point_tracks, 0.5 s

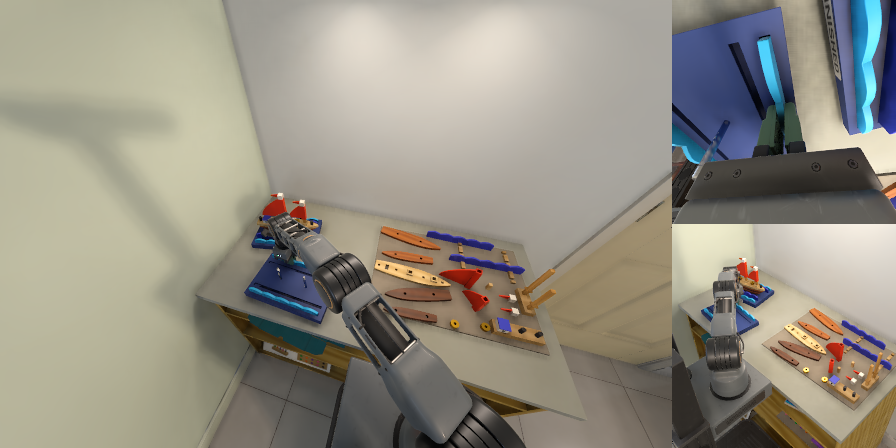R -177 136 859, 0 70 72, 35 -67 65, 7. Base. Camera 1555, 0 -70 -71
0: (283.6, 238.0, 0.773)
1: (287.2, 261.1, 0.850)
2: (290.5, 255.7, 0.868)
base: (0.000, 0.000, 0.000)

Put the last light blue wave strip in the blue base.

0: (284.0, 238.9, 0.776)
1: (287.9, 261.1, 0.856)
2: (290.5, 257.0, 0.869)
